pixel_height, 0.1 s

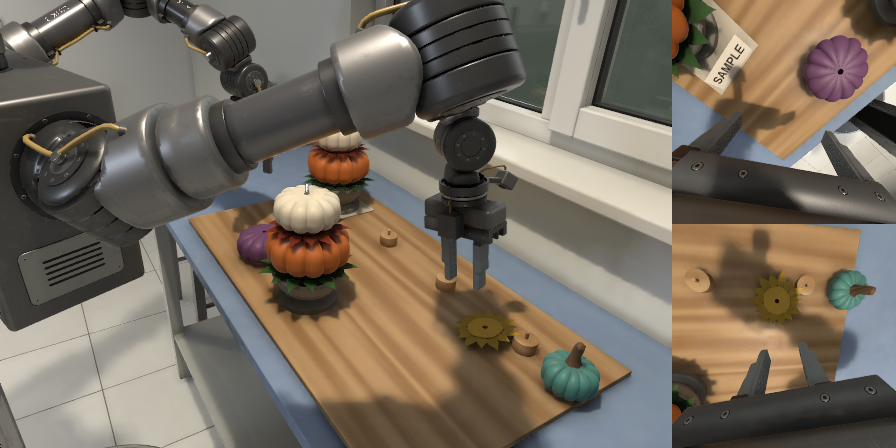R 204 435 654, 12 99 -12, 68 -17 -71, 40. L -178 439 1036, 0 100 0, -50 0 -86, 110. Base. Camera 583, 1 47 88, 100 -2 0

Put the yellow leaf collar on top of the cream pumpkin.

R474308094499484498500 L250175144 B500500500
